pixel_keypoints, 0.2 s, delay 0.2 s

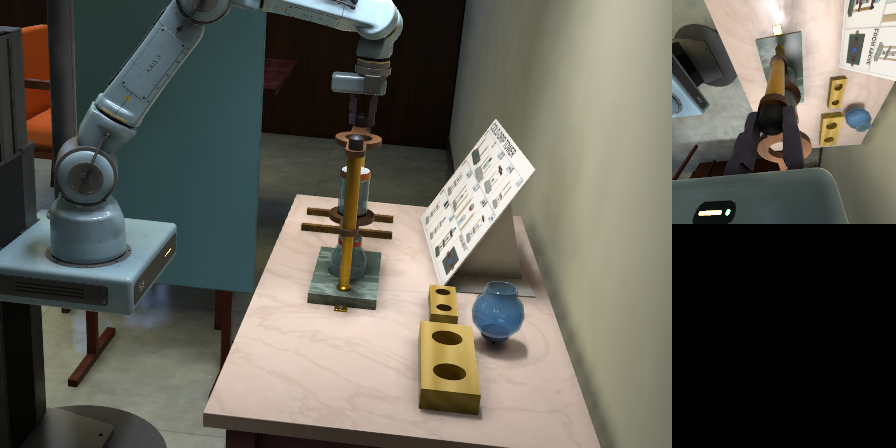R 64 -208 1695, -8 93 35, 100 8 1, 25. Camera 702, 7 -94 -35

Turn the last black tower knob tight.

R535254494526343499533347490
